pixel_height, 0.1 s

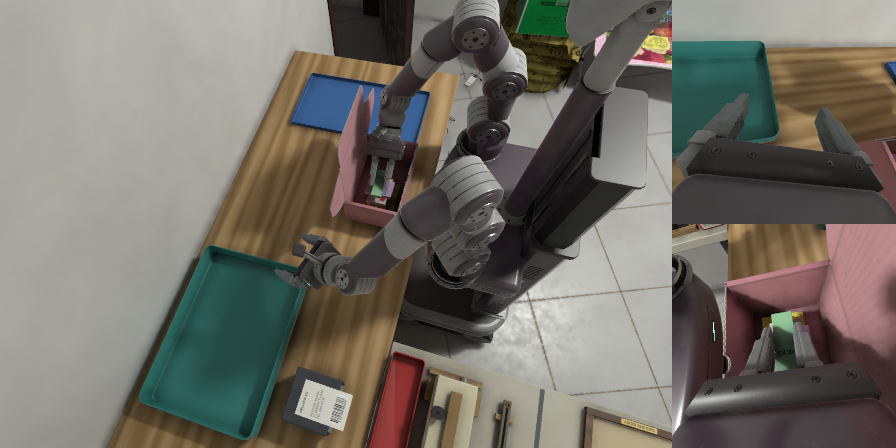R 19 969 571, -22 68 -70, -95 1 30, 29. L -193 884 330, -68 59 44, 56 2 83, 94. Base. Camera 1056, -10 90 42, 99 11 0

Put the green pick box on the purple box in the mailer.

R379183076500500500497 L294255172 B500500500
